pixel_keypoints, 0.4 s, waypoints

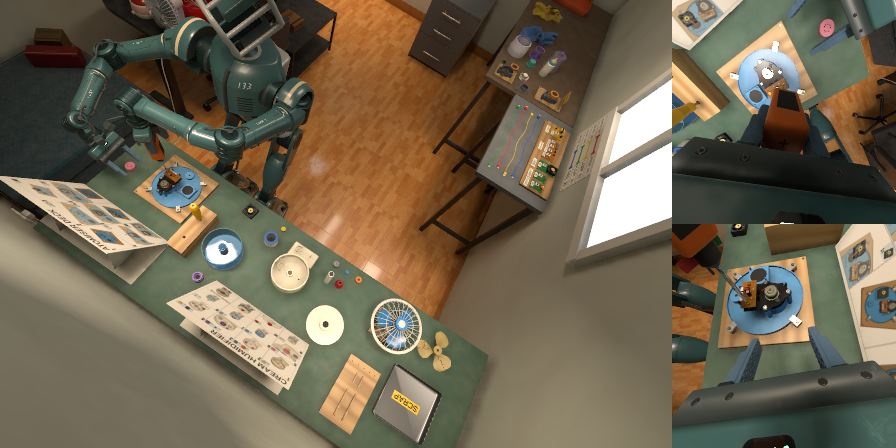R -774 -219 1226, 50 60 63, -42 80 -43, 66. L -632 -274 1126, -18 38 91, -22 -91 34, 42. Base. Camera 1273, 18 -38 -91

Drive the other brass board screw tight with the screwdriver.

R265376500303400501287425500 L306348506318373503318392506 B500500500
